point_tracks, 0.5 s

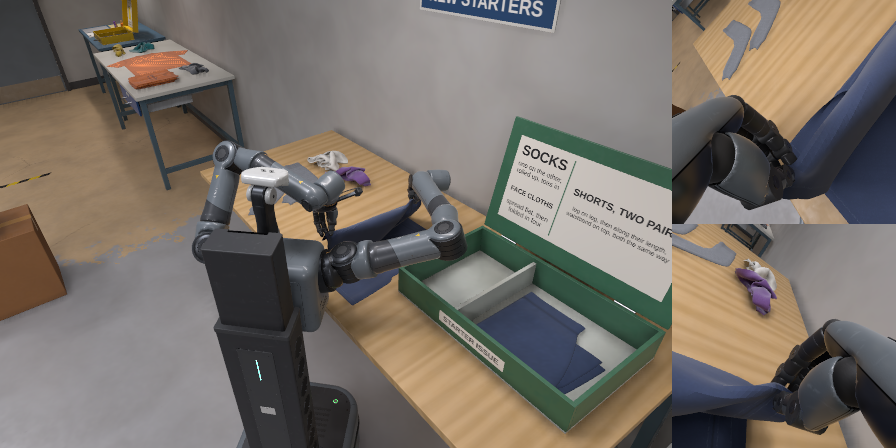R 299 -89 1786, -1 67 75, -26 -72 64, 0, tips 15 44 121, 25 59 125, 6 59 125, -13 53 121. L -17 25 1516, 12 90 42, 36 35 -86, 0, tips 17 -46 120, 25 -59 124, 6 -58 124, -13 -52 121. Base. Camera 1076, -6 -83 -56
0: (417.9, 176.2, 1.696)
1: (414.5, 201.3, 1.779)
2: (412.6, 197.7, 1.792)
3: (0.015, 0.044, 0.121)
4: (0.025, 0.059, 0.125)
5: (0.006, 0.059, 0.125)
6: (-0.013, 0.053, 0.121)
10: (324.9, 196.4, 1.466)
11: (330.9, 231.9, 1.508)
12: (328.8, 229.6, 1.525)
13: (0.017, -0.046, 0.120)
14: (0.025, -0.059, 0.124)
15: (0.006, -0.058, 0.124)
16: (-0.013, -0.052, 0.121)
base: (0.000, 0.000, 0.000)

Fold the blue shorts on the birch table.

0: (416.3, 171.5, 1.725)
1: (413.0, 196.4, 1.808)
2: (411.1, 192.9, 1.821)
3: (0.022, 0.076, 0.102)
4: (0.023, 0.035, 0.114)
5: (0.006, 0.046, 0.118)
6: (-0.013, 0.052, 0.121)
10: (325.9, 191.4, 1.491)
11: (332.0, 226.3, 1.533)
12: (329.7, 224.2, 1.550)
13: (0.023, -0.076, 0.102)
14: (0.023, -0.036, 0.113)
15: (0.006, -0.046, 0.119)
base: (-0.027, 0.000, -0.015)
